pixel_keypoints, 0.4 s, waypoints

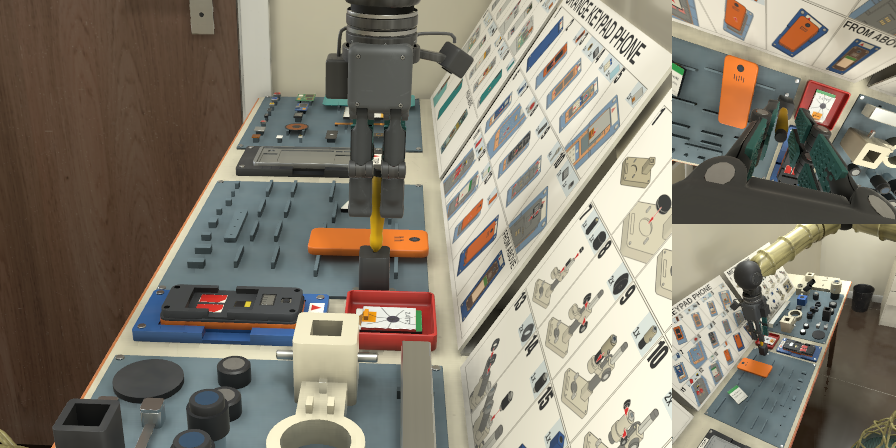R 39 -31 837, -1 92 39, -6 39 -92, 24. Base. Camera 404, 0 -92 -39

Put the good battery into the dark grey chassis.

R543201487 B500500500
